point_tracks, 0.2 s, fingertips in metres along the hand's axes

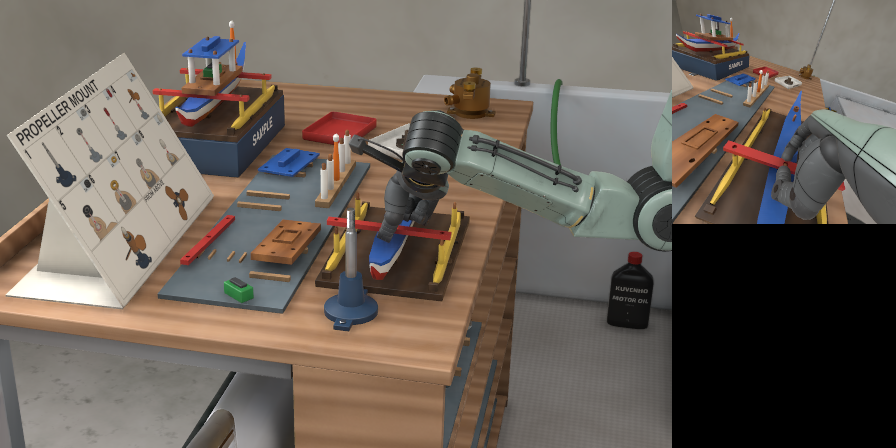R 82 14 1709, -31 80 51, 33 -41 85, 1, tips 22 40 128, 25 67 130, 8 54 76, -13 52 68. Base. Camera 804, -1 -91 -42
0: (414.6, 168.5, 1.648)
1: (385.5, 235.0, 1.700)
2: (389.5, 229.2, 1.718)
3 thumb: (0.022, 0.040, 0.128)
4 index: (0.025, 0.067, 0.130)
5 middle: (0.008, 0.054, 0.076)
6 ring: (-0.013, 0.052, 0.068)
base: (0.000, 0.000, 0.000)

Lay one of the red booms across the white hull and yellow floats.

0: (414.5, 170.3, 1.651)
1: (386.2, 237.4, 1.702)
2: (390.2, 232.3, 1.719)
3 thumb: (0.023, 0.050, 0.125)
4 index: (0.026, 0.056, 0.124)
